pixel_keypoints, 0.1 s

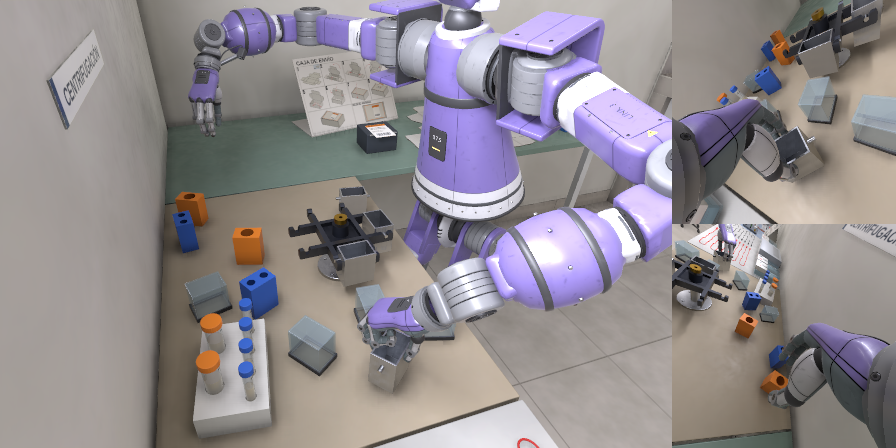R -317 -253 1091, 0 83 56, -10 56 -82, 51, tips 15 14 124, 24 80 125, 7 80 126, -10 40 66. L 95 210 718, 0 83 56, 85 30 -44, 43, tips 15 -18 124, 24 -75 125, 6 -76 125, -10 -42 56. Base. Camera 657, 0 -83 -56

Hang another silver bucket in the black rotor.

R370283500383345503373362497t500499499i500500500m500500500r500500500 L556571488563661494537644483t502478496i499512498m500511497r500500501 B500500500
